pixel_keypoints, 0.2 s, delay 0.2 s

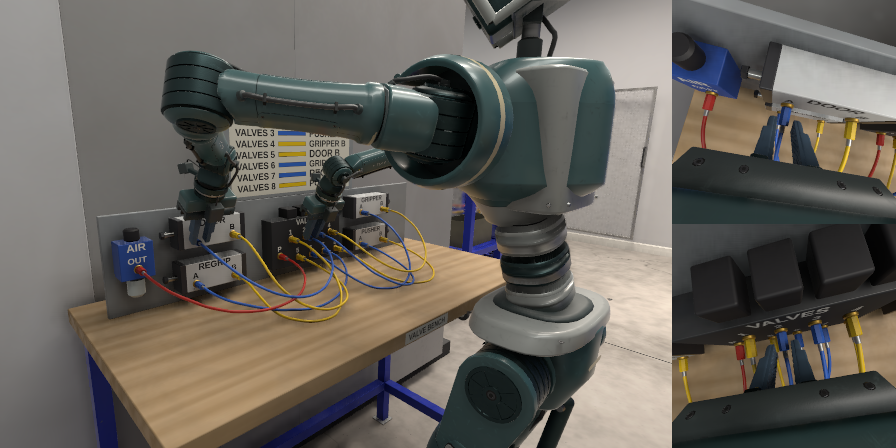R -68 26 1148, -35 77 54, 73 -14 67, 21. L -305 29 921, -34 77 53, 73 -14 67, 21. Base. Camera 397, 1 -98 -21

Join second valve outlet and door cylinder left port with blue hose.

R503422471478479463496475481 L373413441379482457347487433
